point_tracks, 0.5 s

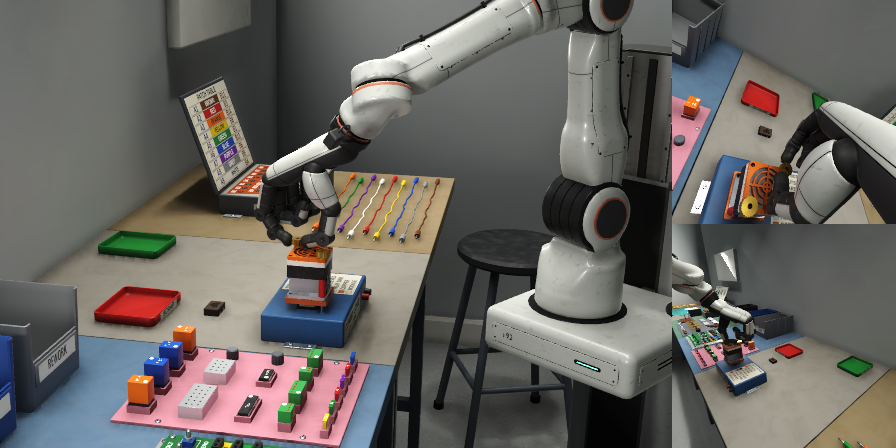R -61 36 1530, -1 96 29, -86 -15 48, 6, tips 25 46 155, 26 83 157, 9 62 105, -14 57 93, -30 56 84. Base. Camera 1434, 1 -96 -29
0: (295.8, 171.7, 1.495)
1: (303.1, 247.1, 1.524)
2: (289.3, 244.4, 1.536)
3: (0.025, 0.046, 0.155)
4: (0.026, 0.083, 0.157)
5: (0.009, 0.062, 0.105)
6: (-0.014, 0.057, 0.093)
7: (-0.030, 0.056, 0.084)
base: (0.000, 0.000, 0.000)

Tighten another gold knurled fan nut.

0: (297.2, 172.0, 1.493)
1: (298.9, 248.1, 1.519)
2: (295.7, 244.2, 1.537)
3: (0.029, 0.078, 0.139)
4: (0.031, 0.058, 0.140)
5: (0.009, 0.062, 0.097)
6: (-0.014, 0.057, 0.086)
7: (-0.029, 0.057, 0.079)
